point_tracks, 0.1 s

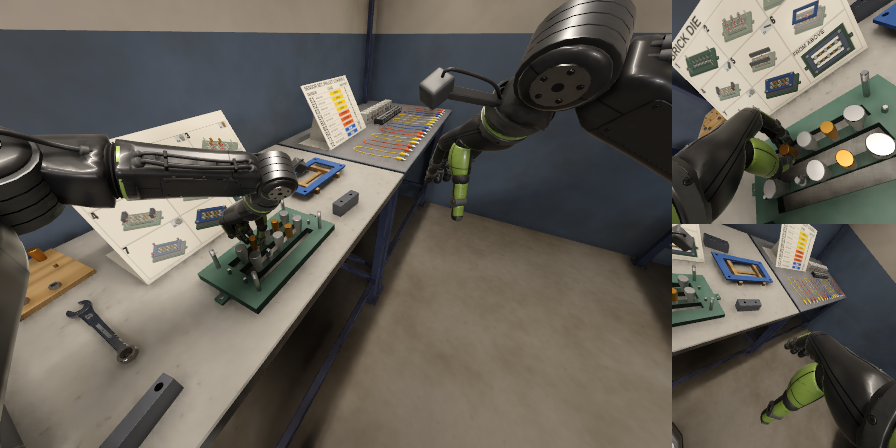R 183 -53 404, 0 79 62, 0 -62 79, 96, tips 15 -12 123, 21 106 124, 4 106 125, -13 107 122, -28 104 102. L -195 35 561, -3 78 62, 91 28 -31, 11, tips 14 -33 124, 23 -59 125, 6 -60 125, -10 -43 56, -22 -42 51. Base. Camera 440, 0 -78 -62
0: (466.8, 117.3, 0.330)
1: (456.1, 212.0, 0.359)
2: (431.7, 176.3, 0.450)
3: (0.015, -0.012, 0.123)
4: (0.021, 0.106, 0.124)
5: (0.004, 0.106, 0.125)
6: (-0.013, 0.107, 0.122)
7: (-0.028, 0.104, 0.102)
10: (241.4, 194.1, 0.486)
11: (257.9, 239.6, 0.557)
12: (247.4, 235.7, 0.566)
13: (0.014, -0.033, 0.124)
14: (0.023, -0.059, 0.125)
15: (0.006, -0.060, 0.125)
16: (-0.010, -0.043, 0.056)
17: (-0.022, -0.042, 0.051)
base: (0.000, 0.000, 0.000)

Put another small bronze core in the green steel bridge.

0: (467.0, 117.1, 0.329)
1: (456.3, 212.0, 0.358)
2: (431.8, 176.2, 0.449)
10: (241.1, 193.7, 0.485)
11: (255.8, 238.5, 0.557)
12: (249.0, 236.0, 0.564)
13: (0.014, -0.038, 0.123)
14: (0.023, -0.056, 0.124)
15: (0.006, -0.058, 0.124)
16: (-0.010, -0.043, 0.055)
17: (-0.021, -0.042, 0.051)
